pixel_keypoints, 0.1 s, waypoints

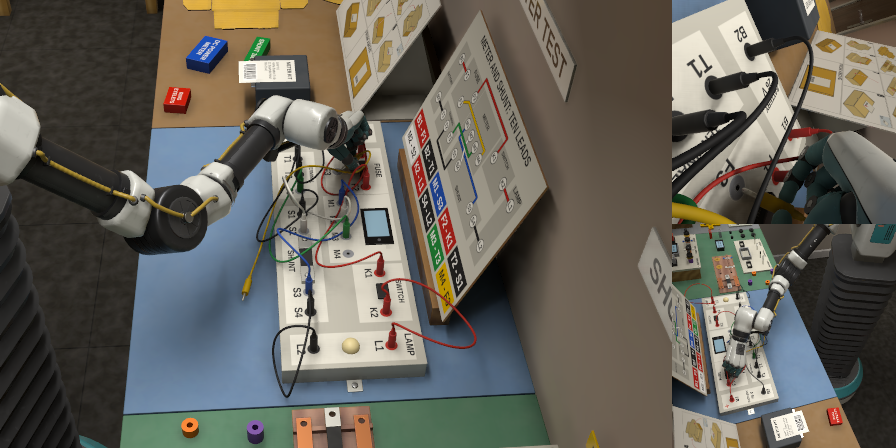R 41 -117 1671, 50 58 64, -5 -72 69, 0, tips 18 35 106, 19 56 108, 7 45 63, -10 43 56, -22 42 50. Base. Camera 1131, 3 -72 -69

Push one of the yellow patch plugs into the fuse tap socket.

R489341499522408500521400498t501510495i501491495m500499500r500500501l500500500 B500501500
